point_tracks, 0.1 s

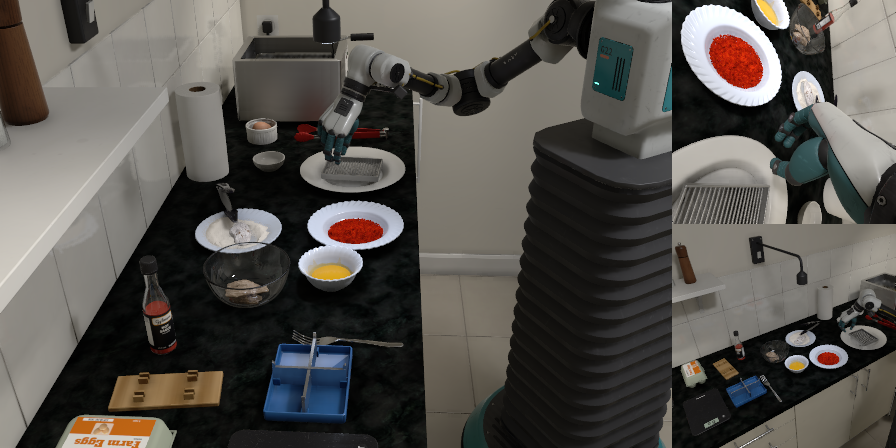R 7 -165 1690, -13 73 67, -50 53 -68, 23, tips 15 28 124, 24 66 125, 6 65 126, -10 40 65, -22 39 60. Base. Camera 818, -3 -87 -50
0: (345.0, 110.9, 1.610)
1: (342.4, 149.2, 1.705)
2: (333.4, 157.6, 1.675)
3: (0.015, 0.028, 0.124)
4: (0.024, 0.066, 0.125)
5: (0.006, 0.065, 0.126)
6: (-0.010, 0.040, 0.065)
7: (-0.022, 0.039, 0.060)
base: (0.000, 0.000, 0.000)

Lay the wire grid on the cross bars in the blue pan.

0: (343.6, 111.8, 1.608)
1: (341.3, 149.9, 1.703)
2: (332.3, 158.5, 1.674)
7: (-0.021, 0.039, 0.060)
base: (0.001, 0.000, 0.001)
